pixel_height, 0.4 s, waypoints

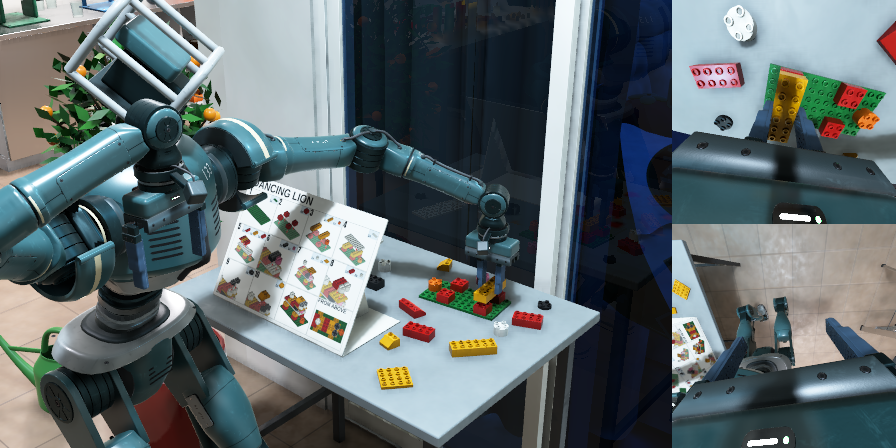R -253 551 1112, 0 100 0, -55 0 -84, 110. L 325 929 1717, 0 100 0, -80 0 60, 30. Base. Camera 988, -1 41 91, 100 3 0

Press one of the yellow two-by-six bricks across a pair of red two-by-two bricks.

R170262436 L489289048499500499470 B500500500
